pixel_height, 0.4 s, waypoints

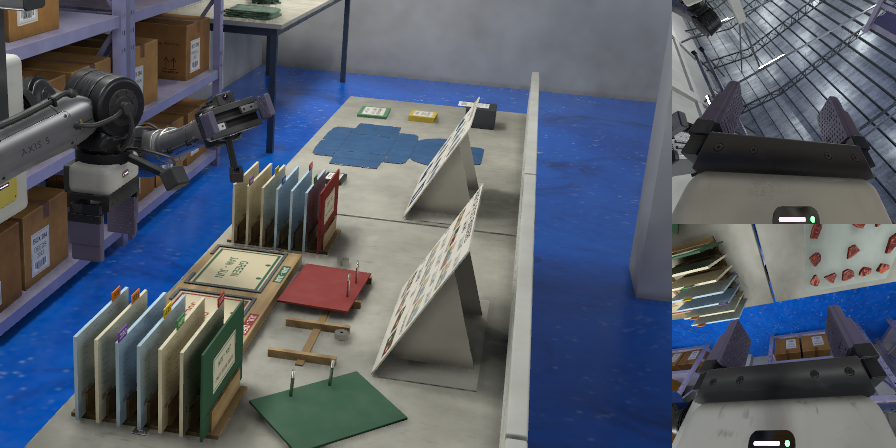R -264 450 1187, 0 100 0, -20 0 -98, 94. L -141 402 1694, 32 -35 -88, 87 -26 42, 94. Base. Camera 862, 2 33 94, 100 -6 0

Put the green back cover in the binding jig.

R105235412 L268155385512469539500
